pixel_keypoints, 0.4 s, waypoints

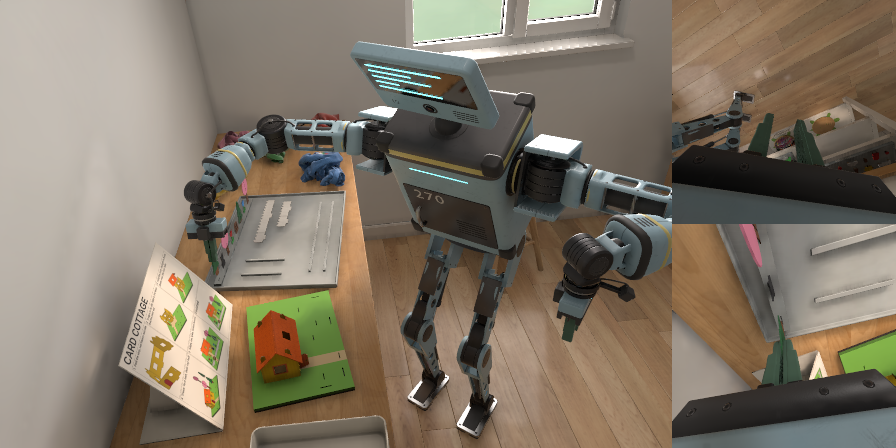R -375 102 1570, 9 92 38, 99 -4 -12, 2. L 517 233 1133, 10 82 56, -60 50 -62, 30. Base. Camera 1036, -10 -82 -57

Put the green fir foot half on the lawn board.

R375483484381538484384538484 L741596500 B500500500
